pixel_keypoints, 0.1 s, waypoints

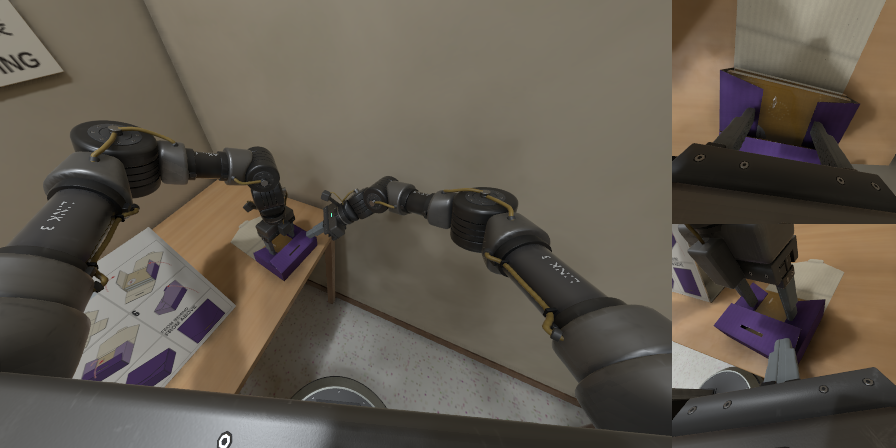R -83 33 739, -79 45 41, -6 -73 68, 0. L -178 59 736, -1 65 76, 57 -62 54, 79. Camera 1465, 0 -66 -75

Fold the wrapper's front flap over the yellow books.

R503491506474521504475511513 L438490503456511505434543499
